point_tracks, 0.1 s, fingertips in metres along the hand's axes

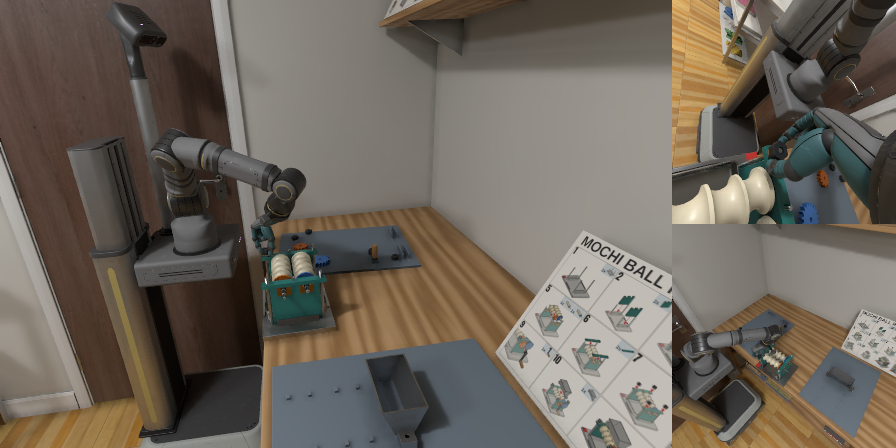R -185 69 1029, 6 93 36, -77 -19 61, 16, tips 12 20 104, 13 58 105, 5 38 52. Base. Camera 1391, -5 -93 -37
0: (258.3, 205.9, 0.985)
1: (268.7, 250.9, 1.018)
2: (259.7, 247.7, 1.040)
3 thumb: (0.012, 0.020, 0.104)
4 index: (0.013, 0.058, 0.105)
5 middle: (0.005, 0.038, 0.052)
base: (0.000, 0.000, 0.000)

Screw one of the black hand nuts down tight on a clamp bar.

0: (262.2, 205.5, 0.977)
1: (272.7, 250.9, 1.010)
2: (263.4, 247.7, 1.032)
3 thumb: (0.012, 0.019, 0.104)
4 index: (0.013, 0.059, 0.105)
5 middle: (0.005, 0.037, 0.056)
